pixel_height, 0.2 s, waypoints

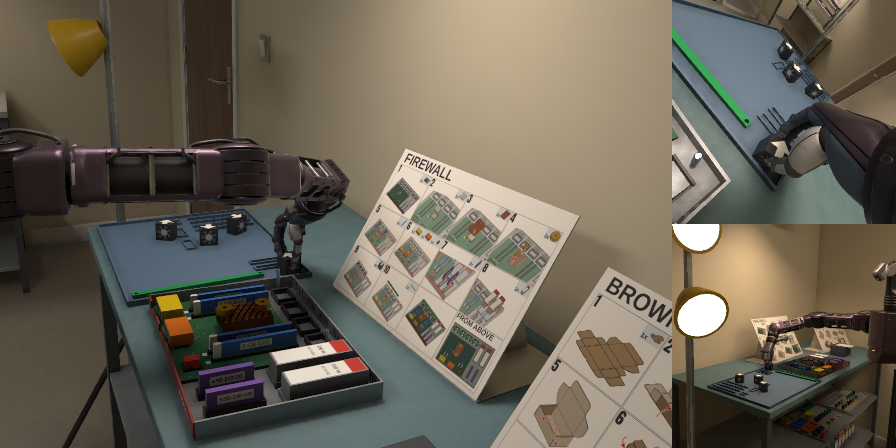R -74 509 1199, 0 100 0, -65 0 76, 23, tips 12 20 104, 20 55 106, 5 56 105, -8 34 48, -18 34 43. Base. Camera 554, 1 34 94, 100 -4 0

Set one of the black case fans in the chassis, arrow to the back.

R288237083499501500486t502517495i499491497m499493497r500500500l500500500 B500500500
